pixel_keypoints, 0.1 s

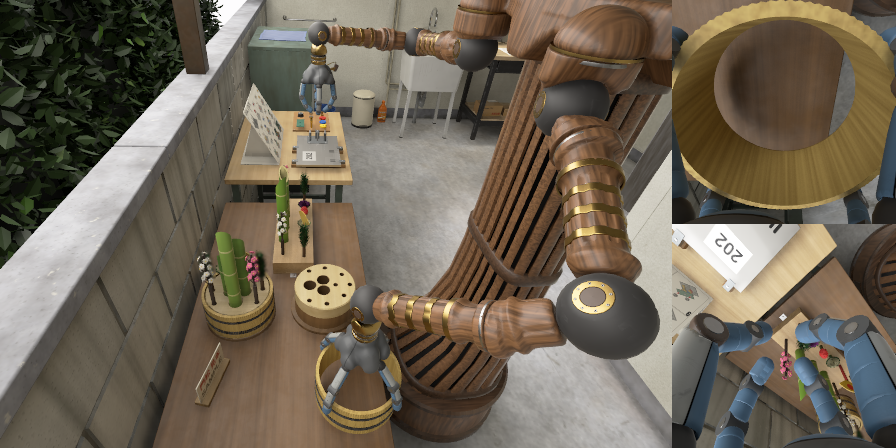R -76 -486 1539, -4 79 61, 10 62 -78, 41, tips 0 -30 179, 30 0 179, 0 30 179, -30 0 179. L 57 393 955, -5 79 62, 65 -44 62, 195, tips 0 118 173, 118 0 173, 0 -119 172, -120 0 171. Base. Camera 1004, 5 -79 -62

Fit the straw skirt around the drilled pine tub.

R481283500481323500481330500t500500500i500500500m500500500r500500500 L526676487t500490504i482500507m500516506r517500507 B500500500
